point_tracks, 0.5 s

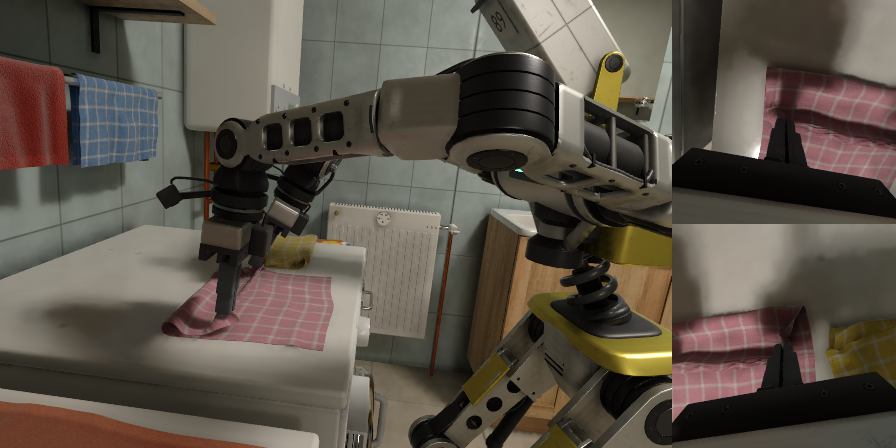R -141 62 743, -50 85 17, -4 -22 98, 2. L -146 105 553, -18 96 22, 9 -21 97, 2. Base. Camera 1120, 8 -97 -22
0: (288.2, 200.3, 0.723)
1: (254.8, 259.8, 0.732)
2: (256.6, 256.2, 0.754)
10: (236.5, 214.8, 0.527)
11: (227.6, 298.7, 0.564)
12: (222.0, 305.1, 0.543)
base: (0.000, 0.000, 0.000)

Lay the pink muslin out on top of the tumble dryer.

0: (288.7, 205.0, 0.724)
1: (261.2, 266.7, 0.738)
2: (263.0, 263.1, 0.757)
10: (239.3, 225.3, 0.530)
11: (235.8, 309.6, 0.565)
12: (231.5, 315.8, 0.546)
